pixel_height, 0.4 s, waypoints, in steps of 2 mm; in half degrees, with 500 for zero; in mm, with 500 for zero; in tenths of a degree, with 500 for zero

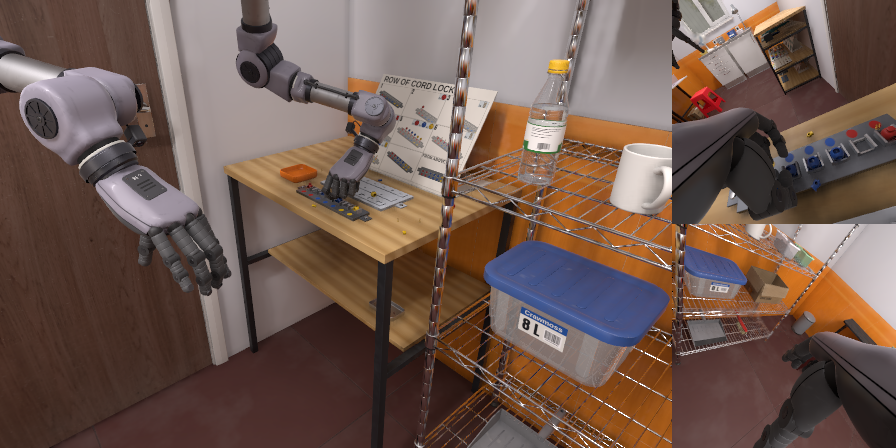R -205 303 478, 0 100 0, 94 0 -35, 96, tips 15 -12 123, 26 105 124, 5 106 125, -16 106 122, -40 102 103. L 5 448 1021, -10 99 13, 66 -3 75, 7, tips 15 -31 108, 22 -62 109, 5 -43 74, -11 -40 66, -27 -38 59. Base. Camera 1273, 0 45 89, 100 1 0

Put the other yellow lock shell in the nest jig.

R180265484t500500500i500500500r500500500 L339190422500499500501t500500500i500500500m500500500r500500500l500500500 B500500500
